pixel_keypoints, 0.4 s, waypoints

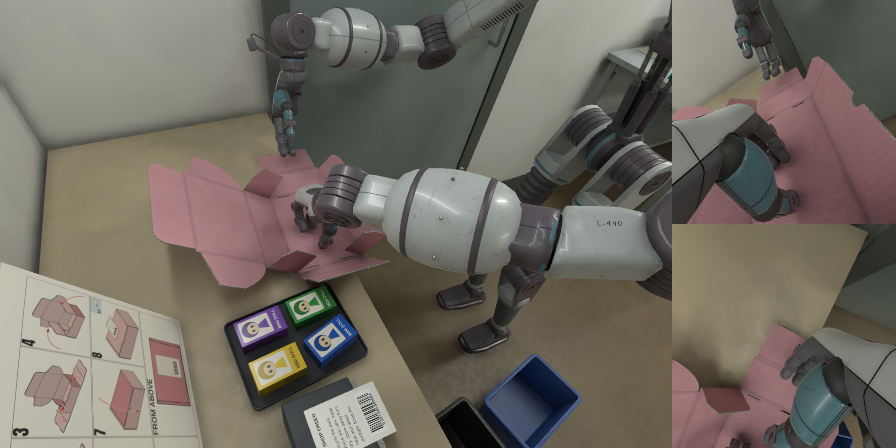R -118 -204 941, 13 96 -23, -23 26 94, 70, tips 21 13 153, 30 103 154, 6 104 154. L -45 19 849, -8 66 74, 52 66 -54, 40, tips 21 -28 153, 30 -88 154, 6 -89 155. Base. Camera 1474, 7 -66 -75

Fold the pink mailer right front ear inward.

R473322545482371551482392542t500500500i500500500m500500500 L483459508487531507473501510t500502501i500499499m500499500 B501500500
